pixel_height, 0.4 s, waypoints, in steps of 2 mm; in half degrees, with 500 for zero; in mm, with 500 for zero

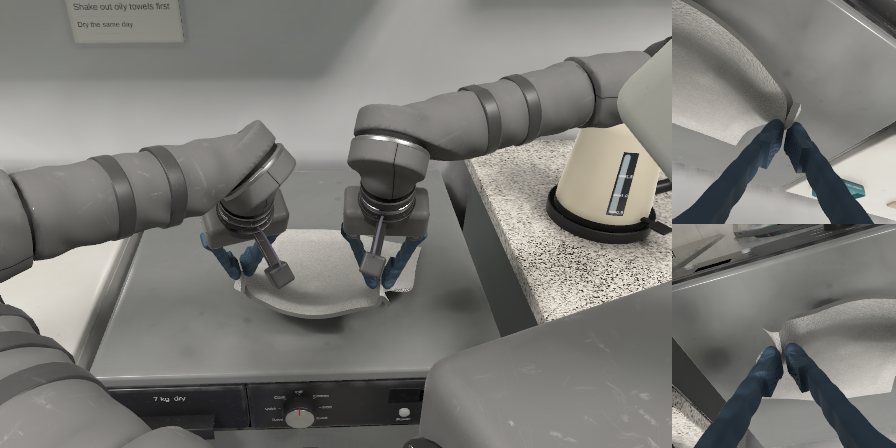R 63 525 631, 1 96 29, -100 0 5, 4. L -133 526 655, -17 88 44, -93 1 -38, 2. Camera 1497, 0 57 82, 100 0 0

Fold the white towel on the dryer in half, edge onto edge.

R398252524495479500502 L232259524496479499503
